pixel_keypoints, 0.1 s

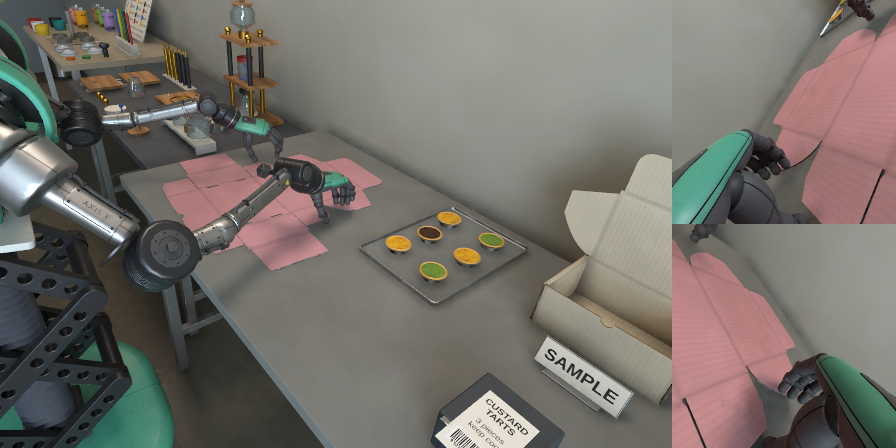R -10 -39 1115, 22 72 65, 44 -67 59, 52, tips 14 11 125, 21 77 125, 4 77 126, -12 78 122, -28 80 109. L -208 -206 1355, 20 70 68, -97 22 6, 52, tips 14 -10 125, 21 -77 125, 4 -77 125, -12 -78 122, -28 -80 109. Base. Camera 594, 5 -84 -54

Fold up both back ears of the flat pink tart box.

R481417509487486511498461506t508500500i500500500r500500500l500500500 L418348496422403496442396497t504498500i500500500m500500500r500499500l500500500 B500500500
